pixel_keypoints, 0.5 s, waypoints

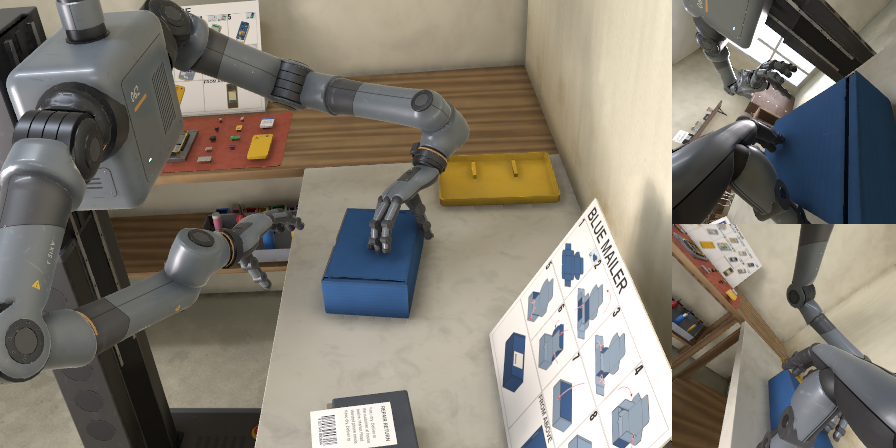R -111 55 1377, 51 49 70, 25 -87 43, 96, tips 17 -11 122, 29 104 124, 6 107 125, -18 106 121. L 123 27 1402, 9 98 17, 85 -16 50, 96, tips 17 13 122, 29 -108 123, 6 -107 124, -18 -107 121. Base. Camera 1686, -10 -83 -55

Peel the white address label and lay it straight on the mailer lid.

R371521433409597444421543430t500529502i498475501m500477500r502478500 L556377492587466493536482493t500500500i500501501m500501500r500500500 B500500500
